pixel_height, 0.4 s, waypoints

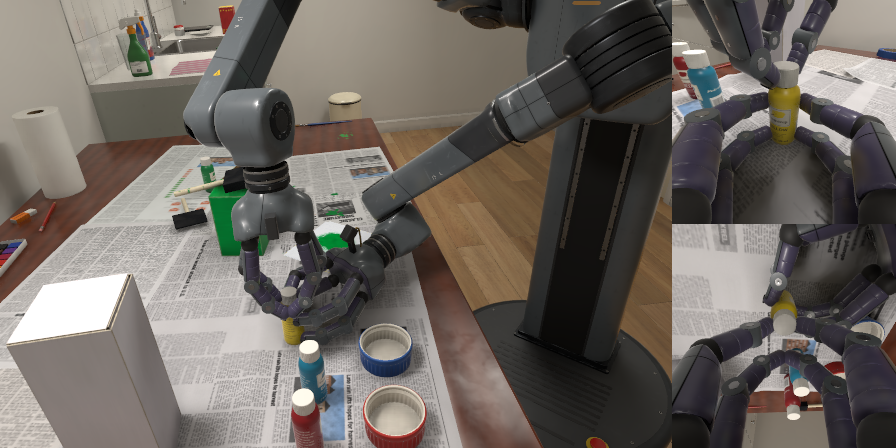R -102 437 548, 4 99 -12, 99 -2 10, 19, tips 22 -18 175, 22 20 175, -22 7 176, -22 -6 176. L -97 500 577, -73 19 -66, -67 1 74, 26, tips 22 23 175, 22 -23 175, -22 -22 175, -22 22 175. Camera 536, -3 49 87, 100 7 0

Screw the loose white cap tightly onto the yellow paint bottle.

R277298097498582499485t500520491i500469485m500469482r500531481 L296319036500500500485t500480491i500530487m500527489r500474489
